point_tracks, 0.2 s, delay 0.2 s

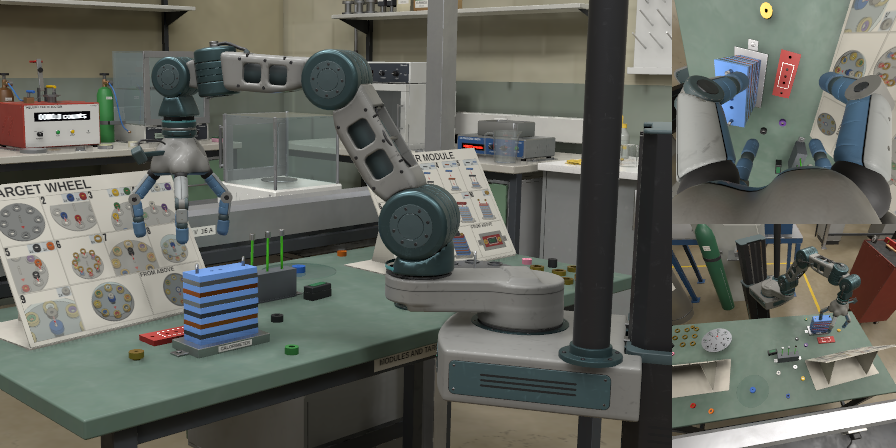R -271 6 1697, 0 99 16, -17 -16 97, 122, tips 0 -71 158, 70 0 157, 0 70 158, -70 0 158. Base. Camera 1342, 1 -99 -16
0: (179.0, 158.1, 1.678)
1: (181.3, 233.2, 1.628)
2: (180.0, 220.1, 1.766)
3: (0.000, -0.071, 0.158)
4: (0.070, 0.000, 0.157)
5: (0.000, 0.070, 0.158)
6: (-0.070, 0.000, 0.158)
base: (0.000, 0.000, 0.000)

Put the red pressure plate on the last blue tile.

0: (167.4, 172.1, 1.705)
1: (147.8, 246.1, 1.659)
2: (188.9, 232.6, 1.790)
3: (0.000, -0.071, 0.157)
4: (0.071, 0.000, 0.158)
5: (0.000, 0.071, 0.158)
6: (-0.071, 0.000, 0.157)
